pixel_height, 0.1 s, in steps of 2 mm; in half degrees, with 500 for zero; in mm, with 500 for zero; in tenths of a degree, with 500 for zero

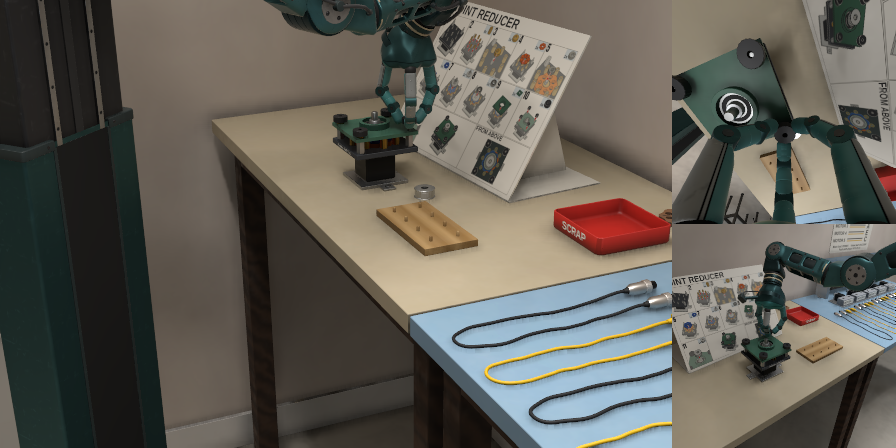R 111 506 1723, 0 100 0, 87 0 -49, 20, tips 0 -17 152, 16 10 152, -17 10 152. Base. Camera 1477, -1 38 93, 100 3 0

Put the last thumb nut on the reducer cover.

R408118484500500500485t500508497i489493495m510494495 B500500500
